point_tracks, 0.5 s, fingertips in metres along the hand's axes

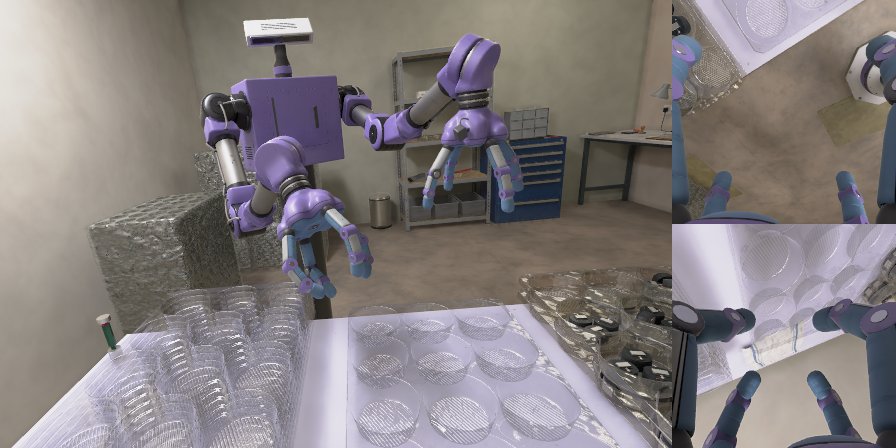R 10 98 607, 45 84 -28, 43 -49 -76, 84, tips 0 -52 179, 52 0 179, 0 52 179, -52 0 179. L 307 -69 754, 13 94 31, -97 19 -16, 195, tips 0 110 179, 110 0 179, 0 -110 179, -110 0 179. Camera 462, -11 -95 -29
0: (311.5, 221.1, 0.641)
1: (328.6, 287.5, 0.647)
2: (354.2, 266.3, 0.567)
3 thumb: (0.000, -0.052, 0.179)
4 index: (0.052, 0.000, 0.179)
5 middle: (0.000, 0.052, 0.179)
6 ring: (-0.052, 0.000, 0.179)
10: (472.5, 136.9, 0.717)
11: (428.1, 200.5, 0.737)
12: (515.7, 183.6, 0.771)
13 thumb: (0.000, 0.110, 0.179)
14 index: (0.110, 0.000, 0.179)
15 middle: (0.000, -0.110, 0.179)
16 ring: (-0.110, 0.000, 0.179)

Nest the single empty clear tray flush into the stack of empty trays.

0: (367.7, 241.9, 0.636)
1: (367.5, 302.2, 0.680)
2: (407.2, 303.4, 0.597)
10: (472.5, 136.9, 0.717)
11: (428.1, 200.4, 0.737)
12: (515.7, 183.7, 0.772)
